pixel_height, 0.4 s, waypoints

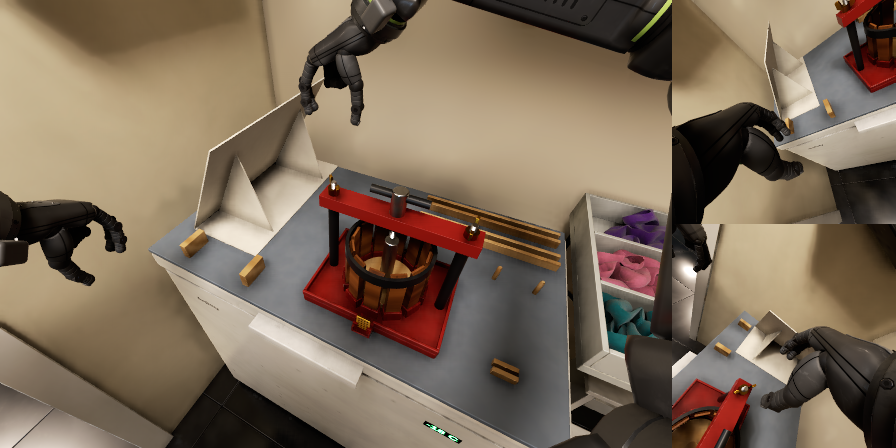R -5 183 417, 0 100 -1, -85 0 53, 60, tips 13 3 105, 20 75 105, 5 76 105, -8 34 55, -18 33 50. L -299 302 246, 0 100 1, -14 1 -99, 39, tips 13 -13 105, 20 -64 105, 5 -65 105, -9 -34 55, -18 -33 50. Base. Head -17 44. Camera 556, 0 70 72, 100 0 0

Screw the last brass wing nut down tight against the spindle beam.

R331094396500500500501t500500500i500500500m500500500r500500501l500500500 L100259253500500500501t500501500i500500500m500499500r500500500l500500499 B500500500 E503501
